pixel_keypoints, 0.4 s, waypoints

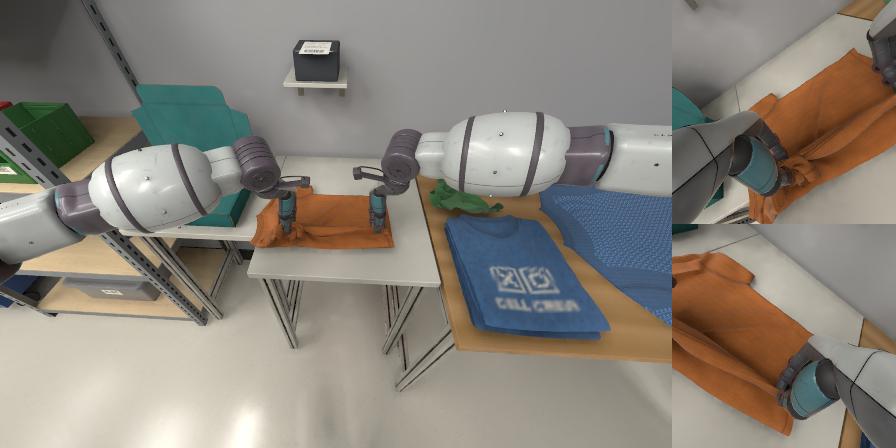R 122 8 724, 0 91 42, -1 -42 91, 0, tips 23 54 151, 31 71 154, 6 67 152. L -138 5 715, -1 84 54, -4 53 -84, 0, tips 23 -50 152, 29 -70 155, 6 -64 152. Base. Head 0 48. Camera 584, 0 -67 -74

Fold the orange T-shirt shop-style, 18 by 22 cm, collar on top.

R545444481542506488541502488t502519492i498484494m500497498 L445447473450506484451500483t502475490i500519492m501504498 B500500500
